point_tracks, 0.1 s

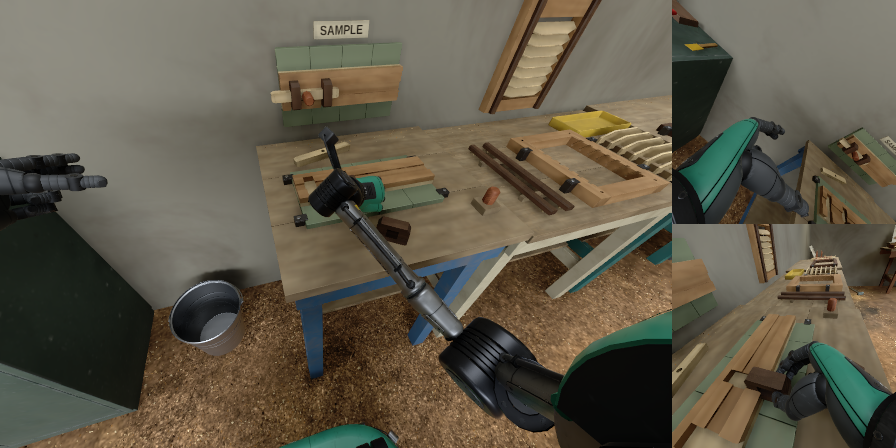R 48 -75 641, -22 5 97, 95 -19 23, 20, tips 15 30 124, 24 65 125, 6 65 125, -10 43 56, -22 42 51. L -350 -71 364, 61 -30 74, 79 31 -53, 96, tips 15 12 123, 24 -105 124, 6 -106 125, -10 -40 66, -22 -39 60. Base. Head -17 40. Camera 473, 3 -69 -72
0: (372.9, 182.1, 0.524)
1: (347.2, 193.4, 0.637)
2: (362.8, 190.6, 0.646)
3: (0.015, 0.030, 0.124)
4: (0.024, 0.065, 0.125)
5: (0.006, 0.065, 0.125)
6: (-0.010, 0.043, 0.056)
7: (-0.022, 0.042, 0.051)
10: (-70.6, 189.0, 0.276)
11: (93.9, 181.0, 0.334)
12: (69.8, 163.1, 0.395)
13: (0.015, 0.012, 0.123)
14: (0.024, -0.105, 0.124)
15: (0.006, -0.106, 0.125)
16: (-0.010, -0.040, 0.066)
17: (-0.022, -0.039, 0.060)
base: (0.000, 0.000, 0.000)
head: (-0.289, 0.703)

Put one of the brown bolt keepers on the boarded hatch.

0: (368.6, 175.6, 0.541)
1: (347.2, 187.7, 0.654)
2: (356.9, 186.0, 0.660)
3: (0.019, 0.055, 0.115)
4: (0.021, 0.052, 0.121)
5: (0.005, 0.054, 0.120)
6: (-0.010, 0.043, 0.055)
10: (-69.4, 188.7, 0.277)
11: (94.6, 180.9, 0.334)
12: (70.4, 163.1, 0.396)
15: (0.005, -0.106, 0.125)
17: (-0.021, -0.039, 0.060)
